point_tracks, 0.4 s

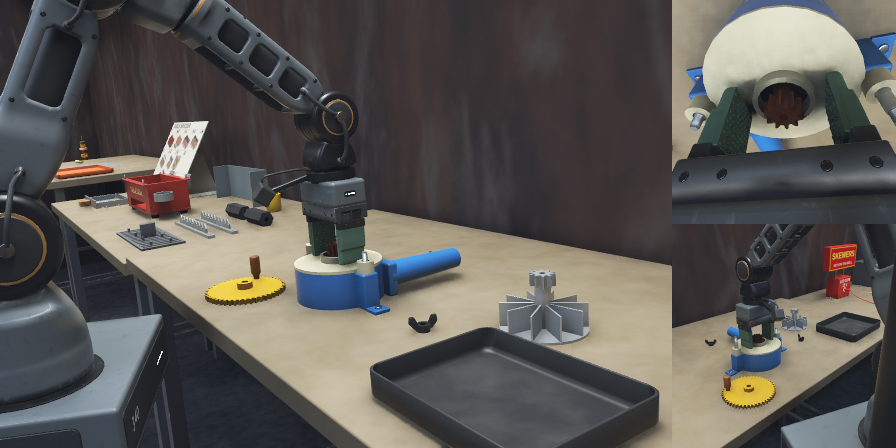R 2 37 890, 8 98 19, -51 -13 85, 66. Base. Camera 279, -8 -98 -20
0: (329.0, 166.0, 0.867)
1: (352.2, 254.0, 0.853)
2: (321.4, 244.3, 0.926)
base: (0.000, 0.000, 0.000)

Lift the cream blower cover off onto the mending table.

0: (329.0, 166.1, 0.867)
1: (344.9, 251.8, 0.870)
2: (327.8, 246.4, 0.910)
